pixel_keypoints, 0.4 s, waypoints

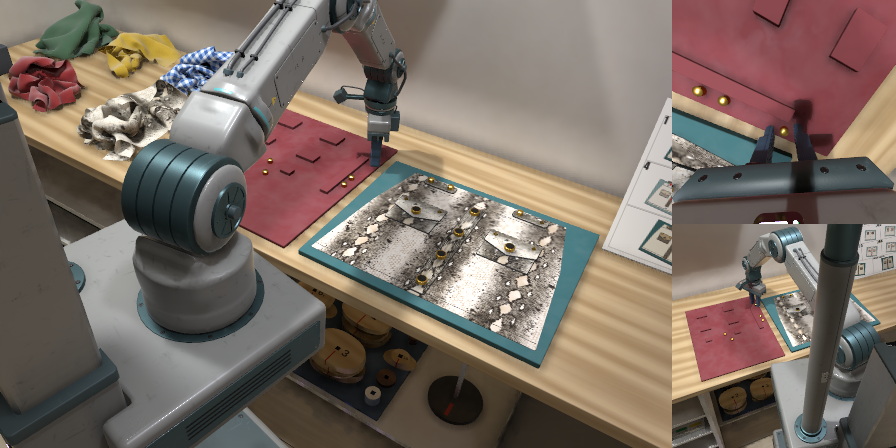R 90 -153 1302, -4 78 63, 5 -62 78, 27. Base. Camera 712, 4 -78 -62

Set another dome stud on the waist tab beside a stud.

R542328500538402508538395492 B500500500
